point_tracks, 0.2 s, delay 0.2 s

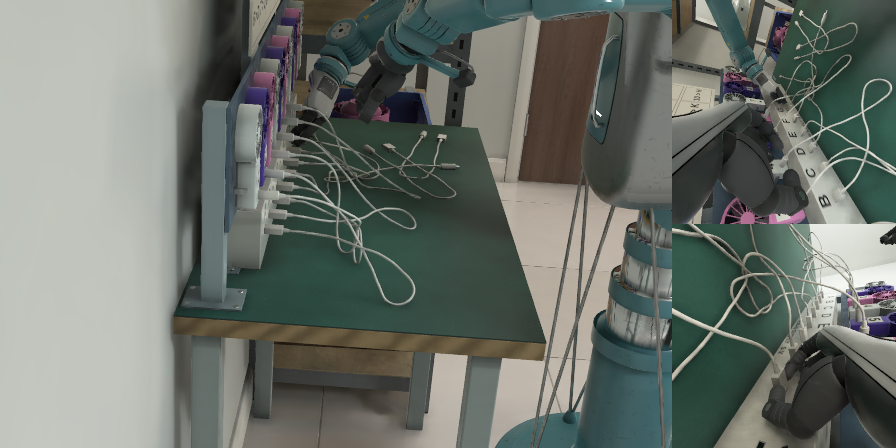R -81 -151 1795, -61 74 29, 2 38 -92, 5, tips 20 32 106, 18 60 107, 7 45 62. L 30 -155 1410, -55 78 30, 5 38 -92, 18, tips 17 -24 106, 17 -70 108, 7 -44 75. Base. Camera 605, 6 -92 -39
0: (330.8, 91.4, 1.760)
1: (291.2, 139.6, 1.807)
2: (291.0, 143.7, 1.783)
3: (0.020, 0.032, 0.106)
4: (0.018, 0.060, 0.107)
5: (0.007, 0.045, 0.062)
10: (402.7, 47.7, 1.375)
11: (356.6, 120.3, 1.393)
12: (354.9, 113.0, 1.428)
13: (0.017, -0.024, 0.106)
14: (0.017, -0.070, 0.108)
15: (0.007, -0.044, 0.075)
base: (0.000, 0.000, 0.000)

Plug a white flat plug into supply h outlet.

0: (327.1, 90.5, 1.761)
1: (287.3, 138.8, 1.805)
2: (287.0, 142.1, 1.787)
3: (0.020, 0.054, 0.093)
4: (0.023, 0.039, 0.093)
10: (401.9, 48.0, 1.375)
11: (355.9, 120.6, 1.393)
12: (354.2, 113.3, 1.428)
